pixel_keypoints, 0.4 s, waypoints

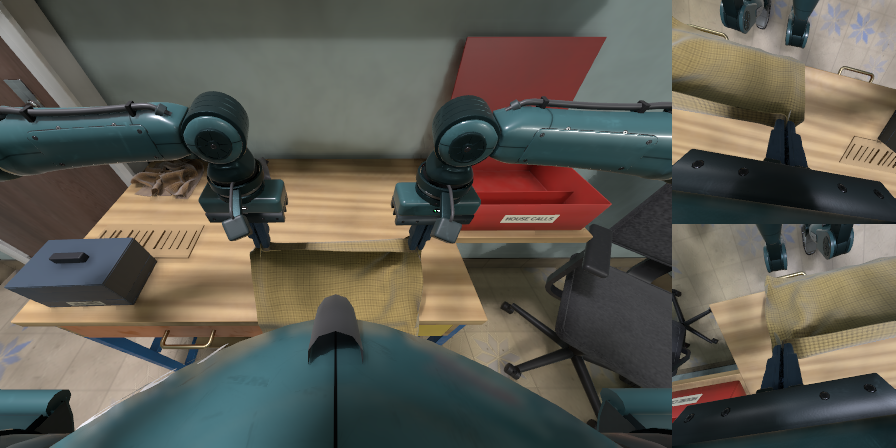R 144 32 427, 1 65 76, -100 2 -1, 2. L -132 28 425, 0 65 76, -100 0 -1, 2. Base. Head 0 49. Camera 1287, 0 -66 -75

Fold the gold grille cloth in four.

R586438641573503623565504623 L417436642429501624438501623 B500500500
